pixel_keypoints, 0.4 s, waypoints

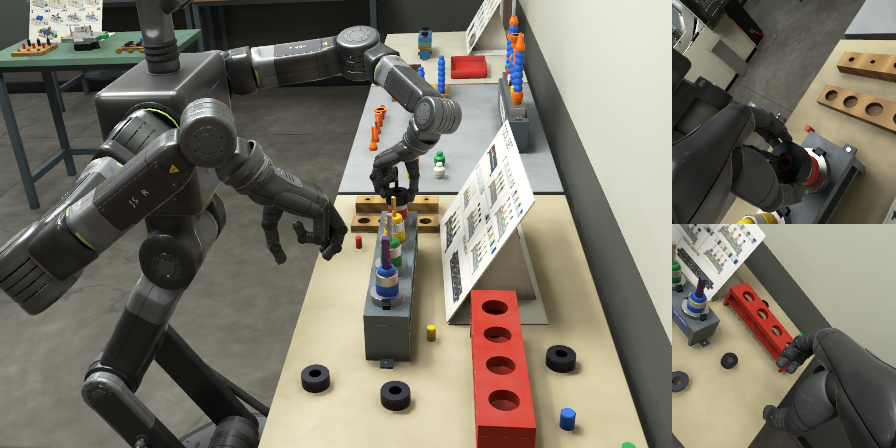R -45 38 997, 6 88 47, 98 -15 16, 48, tips 15 15 124, 24 78 125, 6 79 126, -10 41 66, -21 39 60. L 132 -67 1543, 6 88 46, 81 23 -54, 46, tips 15 -15 124, 24 -76 125, 6 -75 126, -10 -43 56, -22 -41 51. Base. Camera 832, -7 -88 -46

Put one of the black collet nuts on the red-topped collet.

R460420501442545500492532501t500500500i500500500m500500500r500500500l501500500 L560374500577449515545456485t501502500i500497500m500497500r500500500l500500500 B500500500
